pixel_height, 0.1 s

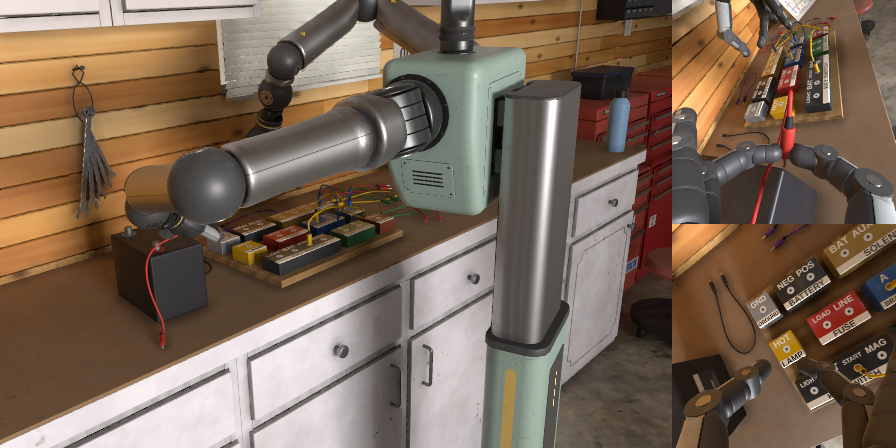R -200 434 1554, -26 92 28, 93 17 32, 24, tips 0 -21 145, 23 101 131, 0 20 147, -23 98 133. L -272 459 1321, 28 43 86, 71 51 -49, 5, tips 0 13 129, 23 -87 142, 0 -9 130, -23 -89 140. Base. Camera 658, -1 33 94, 100 2 0

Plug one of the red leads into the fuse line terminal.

R243176247502470511501t500500500i500502499m500501500r500505495 L217220192500502501495t500493497i500499500m500515488r500499499 B500500500
